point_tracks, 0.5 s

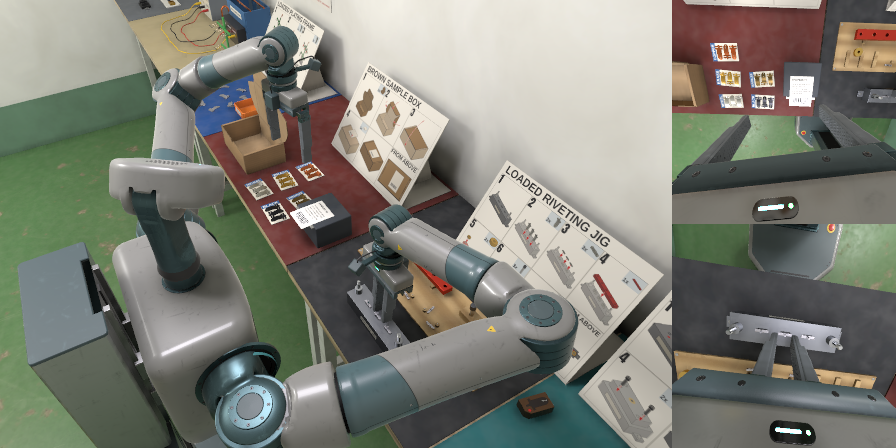R 106 200 1153, -1 76 65, -47 -58 66, 25. L -115 -199 1278, 4 74 67, 62 51 -60, 128. Base. Camera 1804, -4 -74 -68
0: (385.3, 274.2, 1.074)
1: (386.8, 317.3, 1.138)
2: (376.3, 303.7, 1.168)
10: (284.6, 102.3, 1.198)
11: (306.9, 157.3, 1.234)
12: (273.8, 133.0, 1.323)
base: (0.000, 0.000, 0.000)

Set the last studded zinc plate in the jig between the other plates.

0: (382.8, 275.5, 1.072)
1: (386.4, 317.0, 1.139)
2: (376.4, 304.0, 1.167)
10: (284.7, 102.2, 1.197)
11: (307.0, 157.3, 1.234)
12: (273.8, 132.9, 1.322)
